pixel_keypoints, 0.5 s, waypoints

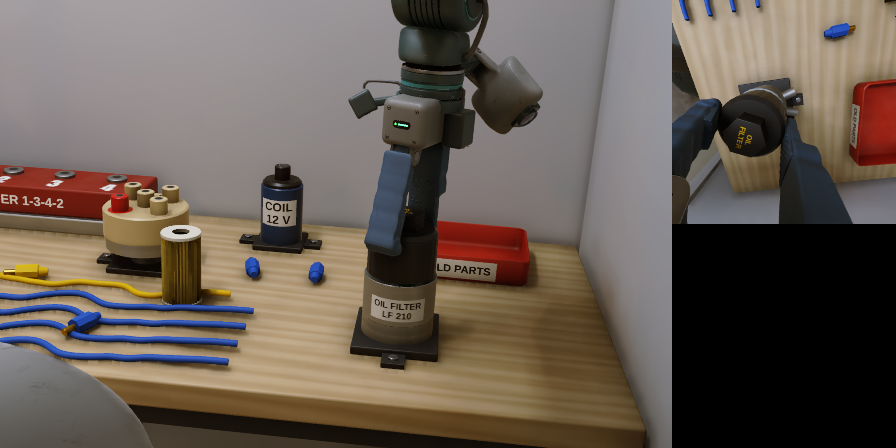R 88 7 951, -5 95 32, 53 -25 81, 71. Camera 429, 4 -94 -33

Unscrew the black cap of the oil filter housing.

R570342505566525504555487506
